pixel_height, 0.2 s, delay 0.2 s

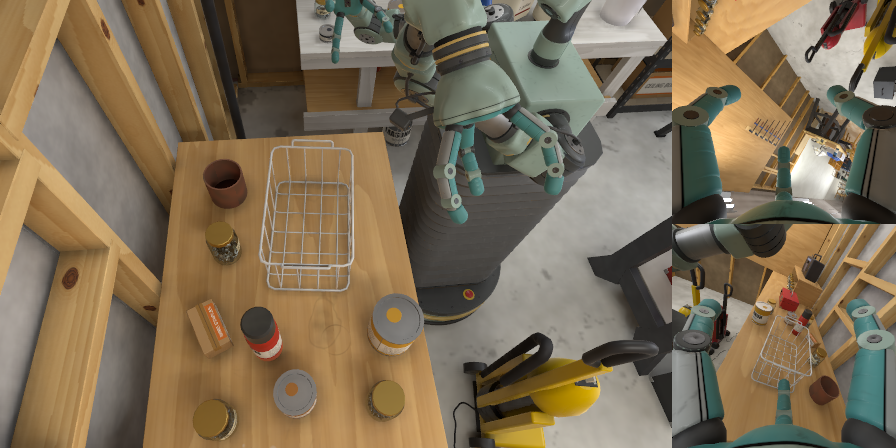R 53 574 817, 8 12 -99, -99 12 -7, 142, tips 0 -82 147, 71 41 147, -71 41 147. L 204 401 274, 33 63 -70, 2 74 67, 106, tips 0 61 147, 53 -31 147, -53 -31 147. Camera 951, 3 87 49, 100 -3 0

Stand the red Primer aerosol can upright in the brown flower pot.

R350030377500500500500 L494189551486466448501t500500500i500500500m500500500
